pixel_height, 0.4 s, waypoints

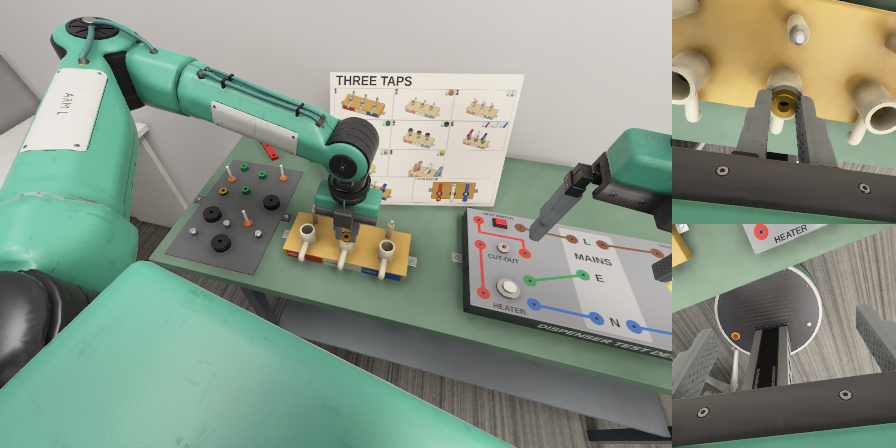R 286 256 166, 0 100 0, 90 0 -43, 110. L 21 465 335, 0 100 -1, 97 0 -25, 20. Base. Head 25 52. Camera 544, 0 79 61, 100 0 0

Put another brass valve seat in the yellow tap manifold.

L346233079500500500515 B500500500
